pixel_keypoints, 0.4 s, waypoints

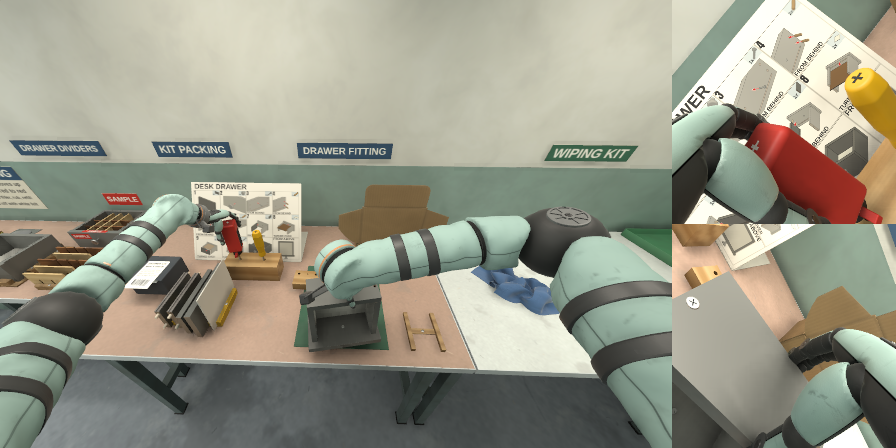R 28 154 535, 22 78 59, -9 -58 81, 74, tips 8 -3 105, 18 84 105, 3 84 105. L -344 28 731, 8 72 69, -28 68 -68, 70, tips 13 3 104, 17 -81 105, 3 -80 106. Base. Camera 632, 0 -81 -59

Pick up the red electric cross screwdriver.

R500546510514619520509579497t508551492i499465499m500480499 L382466498389528481401496502t500500500i500500500m500500500 B500500500
